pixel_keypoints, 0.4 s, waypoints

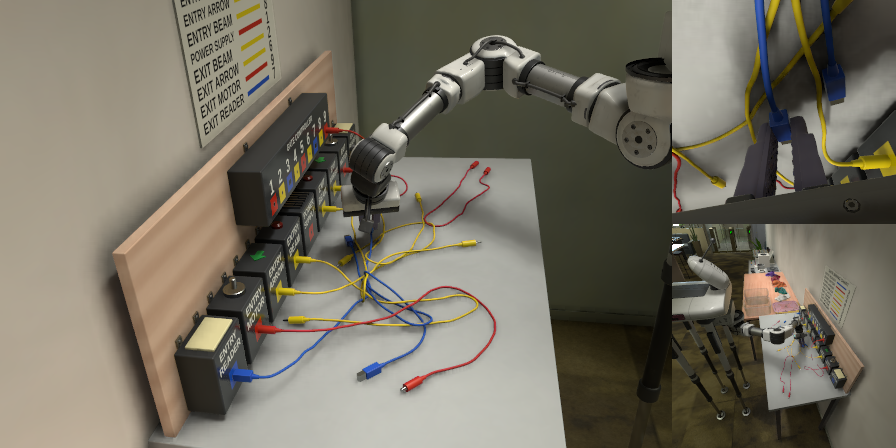R 70 -1 1288, 3 51 86, -99 10 -3, 13. Base. Camera 643, -8 -88 -47

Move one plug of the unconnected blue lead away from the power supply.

R549408526556457522547457525 B500500500
